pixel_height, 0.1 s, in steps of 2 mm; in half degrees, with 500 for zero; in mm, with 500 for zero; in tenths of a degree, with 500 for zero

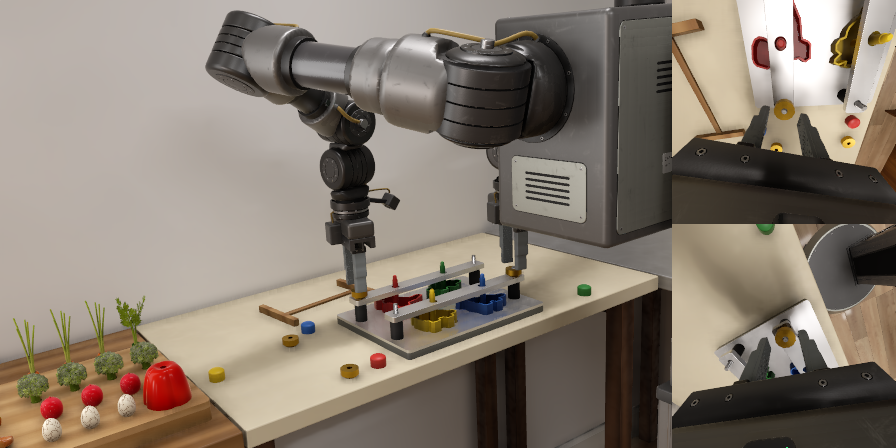R 299 416 1291, 0 100 0, 27 0 -96, 40. L 3 415 1230, 0 100 0, 28 0 -96, 40. Base. Camera 1347, -2 24 97, 100 8 0

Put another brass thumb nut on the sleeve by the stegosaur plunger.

R515245475500500500500 L345280469500491500507 B500500500
